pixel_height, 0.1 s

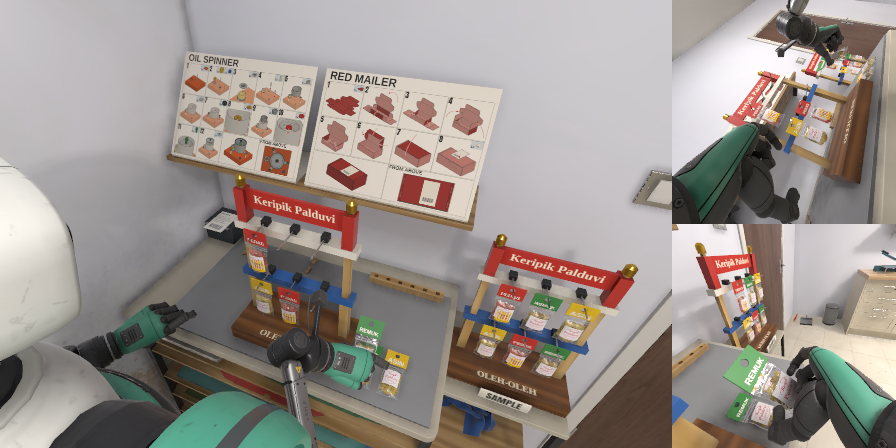R 78 691 452, 25 80 55, 92 -2 -38, 30, tips 16 16 108, 16 78 110, 6 44 63, -10 43 57, -22 42 52. L -339 678 525, 39 54 75, -75 66 -8, 39, tips 15 -9 115, 15 -84 116, 6 -43 74, -10 -40 66, -21 -39 59. Base. Camera 841, 2 59 81, 100 -3 0

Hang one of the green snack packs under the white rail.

R341348178517497494485t500505499i501494499m500500500r500500500l500500500 L183321163500500500501t500500500i499500500m500500500r500500500l500500500
